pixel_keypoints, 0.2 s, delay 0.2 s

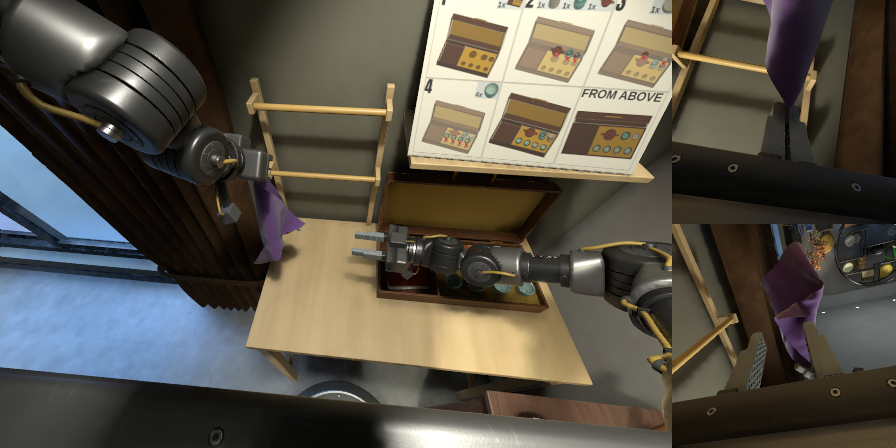R 56 49 634, -98 -11 18, -20 77 -61, 40. L -156 -109 511, 12 -8 99, -98 -14 11, 2. Base. Head 5 52. Camera 758, 0 -62 -78

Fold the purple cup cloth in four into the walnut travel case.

L391405500417419501429420499 B500500500 E500500
